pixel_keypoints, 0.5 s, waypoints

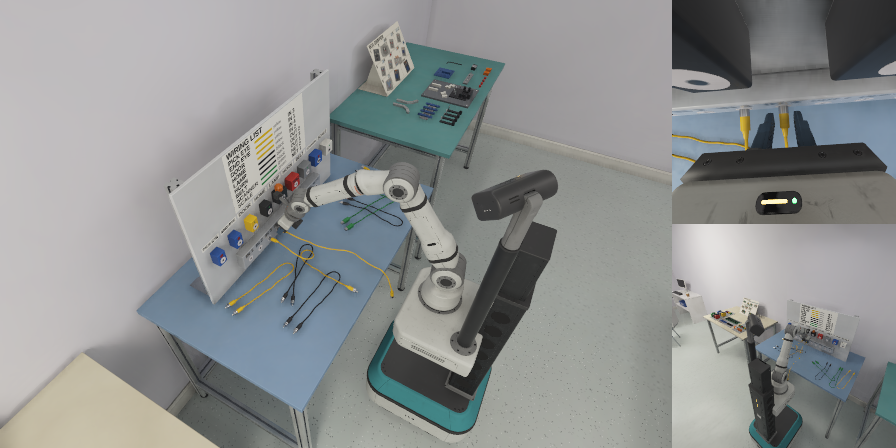R -209 18 1586, -41 44 80, 49 -63 60, 27. Base. Camera 1254, 0 -69 -72

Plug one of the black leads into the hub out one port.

R462499449448531444451518447 B500500500
